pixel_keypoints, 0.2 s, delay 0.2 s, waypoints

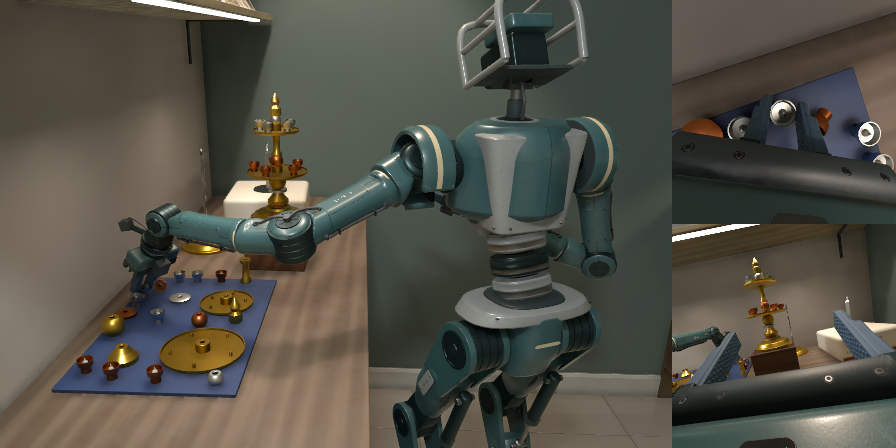R 227 -109 1508, -91 -41 4, 18 -31 93, 110. L -451 144 1303, -42 73 54, 56 -26 78, 28. Base. Camera 577, 0 -95 -31

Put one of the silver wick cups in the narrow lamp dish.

R623466500 L319536500314585498299595502 B500500500
